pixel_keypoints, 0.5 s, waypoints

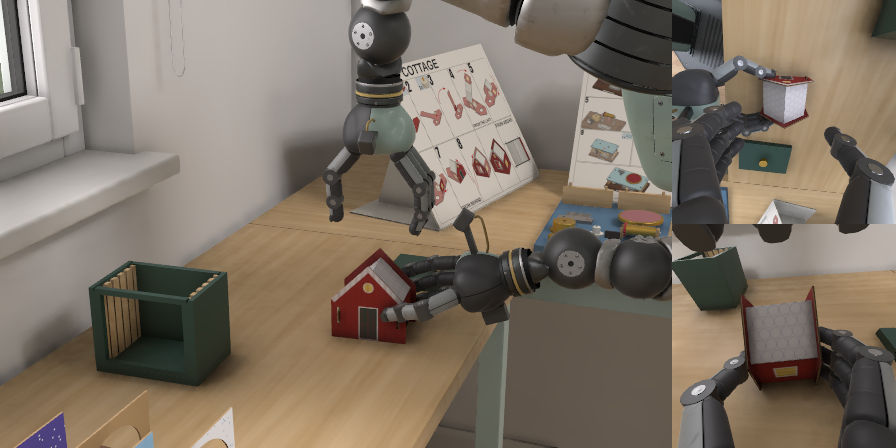R 86 103 1277, -89 26 37, 29 -30 91, 66, tips 0 -42 145, 23 41 146, 0 42 146, -23 43 146. L 55 -14 1253, 0 94 33, -96 -9 27, 92, tips 0 56 145, 23 -54 147, 0 -54 147, -23 -54 146. Base. Camera 550, -1 -95 -32

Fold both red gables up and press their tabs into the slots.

R649582500557630505570599495t500504500i500498500m500498500r500497501 L542340498498470499584481497t500500500i500500500m500500500 B500500500
